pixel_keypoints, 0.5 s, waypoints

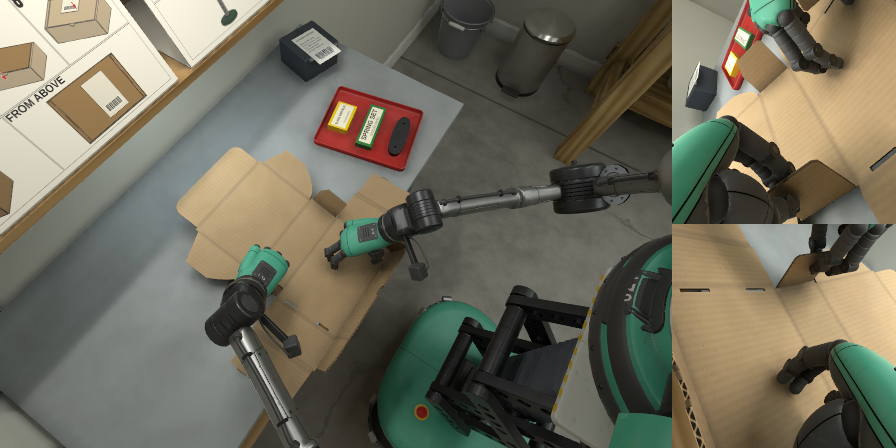R 40 80 849, -5 44 90, -100 3 -7, 70, tips 14 3 124, 24 89 125, 7 87 125, -10 41 66, -21 39 60. L -143 105 773, -34 21 92, -54 75 -37, 0, tips 14 -41 124, 23 -54 125, 6 -54 125, -10 -40 63, -21 -39 56. Base. Camera 814, 5 -43 -90

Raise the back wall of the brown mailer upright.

R523522517539554514496557516t501501500i500500500m498514502r500500500l500500499 L475608506442599494448586493t504483494i498508497m500509496r500499494l500499496 B500500500
